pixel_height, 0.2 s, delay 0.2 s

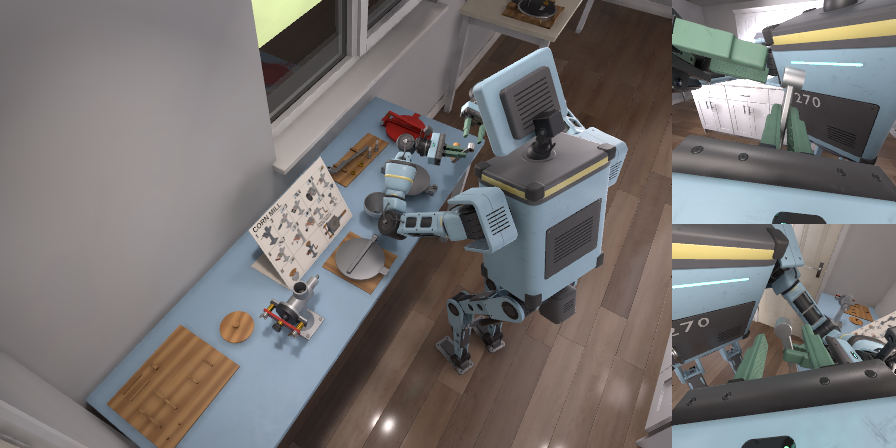R 474 1179 1280, -27 23 -94, -91 -39 16, 46. L 446 1234 1256, 95 -8 -30, -27 22 -94, 9. Base. Camera 1561, -1 80 60, 100 1 0

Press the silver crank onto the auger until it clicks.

R470145369501501500500 L462152327500500500491 B500500500
